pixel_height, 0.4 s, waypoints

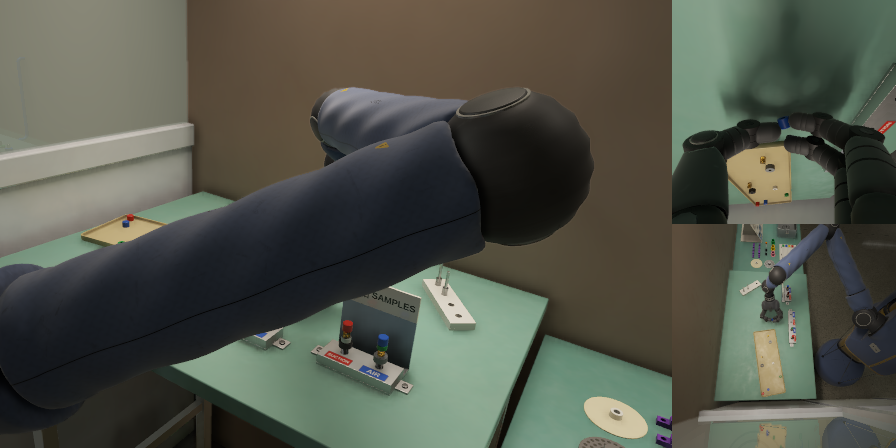R -56 477 872, -37 93 9, -45 -10 -89, 5, tips 0 -15 158, 15 14 160, -15 11 159. Base. Camera 501, 3 37 93, 100 -9 0

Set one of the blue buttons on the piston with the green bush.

R283283023504499533495t500502498i500496498m500501500 B500500500
